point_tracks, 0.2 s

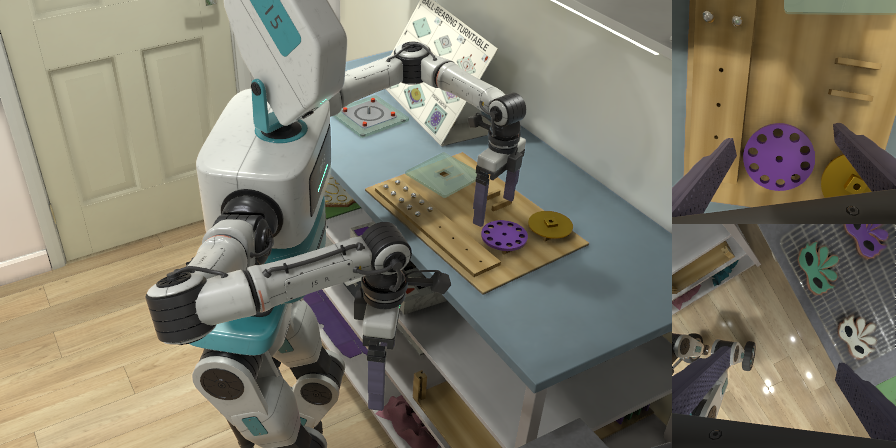R 76 240 1322, 2 79 61, -18 60 -78, 128. L 367 -39 1867, 1 79 61, 66 -46 59, 119. Base. Camera 1194, -2 -79 -61
0: (382.7, 316.3, 1.249)
1: (387.1, 337.0, 1.379)
2: (374.7, 404.0, 1.264)
10: (499.1, 163.0, 1.794)
11: (509.0, 193.2, 1.908)
12: (476.6, 220.1, 1.826)
base: (0.000, 0.000, 0.000)

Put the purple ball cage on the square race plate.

0: (382.6, 316.5, 1.249)
1: (387.1, 337.0, 1.379)
2: (374.7, 404.1, 1.264)
10: (509.6, 173.0, 1.773)
11: (519.5, 203.0, 1.886)
12: (487.1, 230.7, 1.804)
